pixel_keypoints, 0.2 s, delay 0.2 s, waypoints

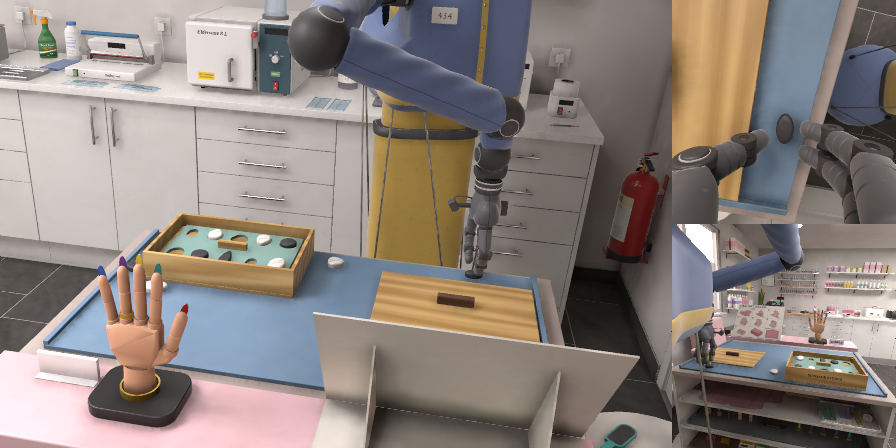R 332 87 1613, -4 91 42, 4 -41 91, 34, tips 0 -29 177, 15 28 178, -15 28 178. Base. Camera 1629, 5 -91 -42

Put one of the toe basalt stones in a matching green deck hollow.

R645499505640577503637559507t500501500i500500500m500499500 B500500500
